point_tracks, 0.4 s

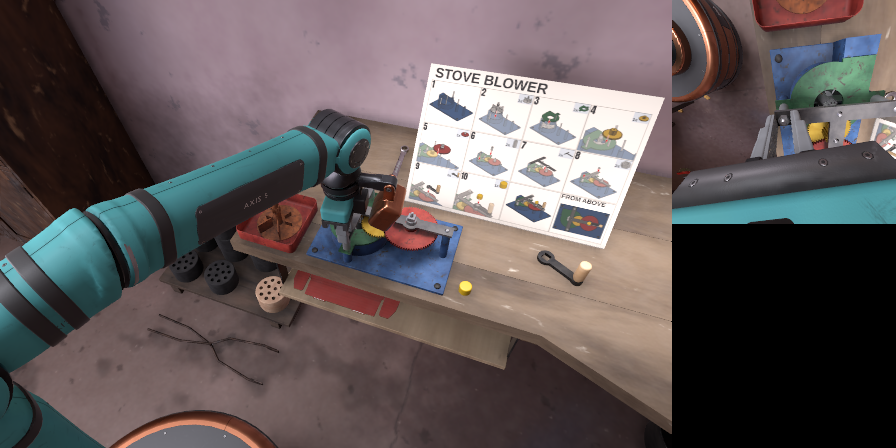R 18 15 867, 7 63 77, 26 -76 60, 20. Camera 1583, -7 -63 -77
0: (340.4, 187.5, 0.775)
1: (341.6, 238.5, 0.855)
2: (346.6, 222.7, 0.879)

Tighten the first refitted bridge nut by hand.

0: (339.9, 187.8, 0.775)
1: (351.6, 236.0, 0.858)
2: (336.5, 225.5, 0.877)
